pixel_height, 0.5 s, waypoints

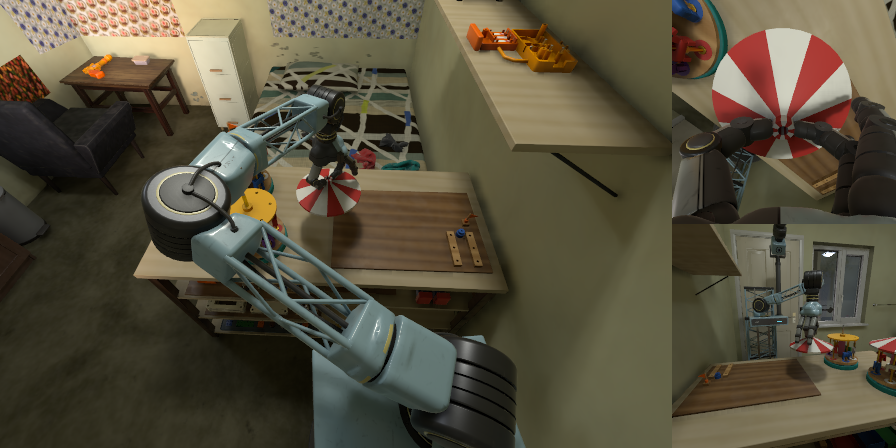R -25 678 706, 1 100 2, 71 -3 70, 21, tips 0 -24 157, 30 96 176, 0 20 159, -30 96 175. Camera 897, 0 79 61, 100 0 0

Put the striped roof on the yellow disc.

R290168309500501500485t500517491i500500500m500472483r500498501
